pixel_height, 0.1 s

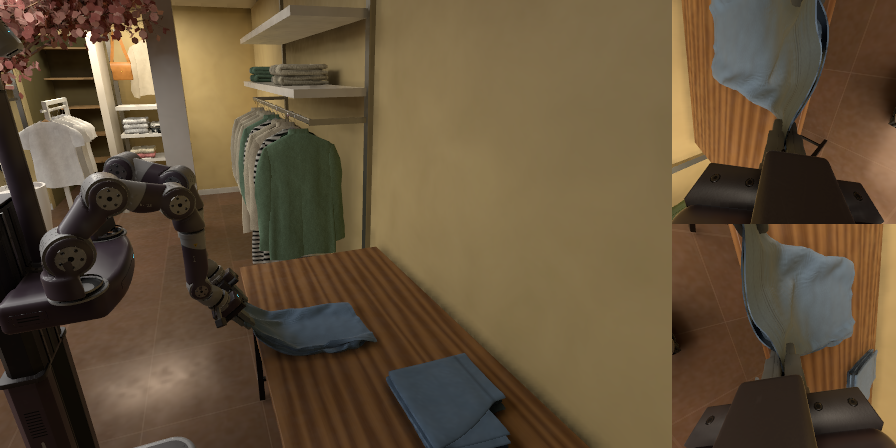R -291 767 1092, 53 79 30, 76 -60 25, 8. L -343 769 1234, 60 80 10, -76 60 -25, 7. Base. Camera 877, 0 36 93, 100 1 0

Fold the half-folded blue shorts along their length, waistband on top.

R248315135496499516499 L241293133493501515499 B500500500
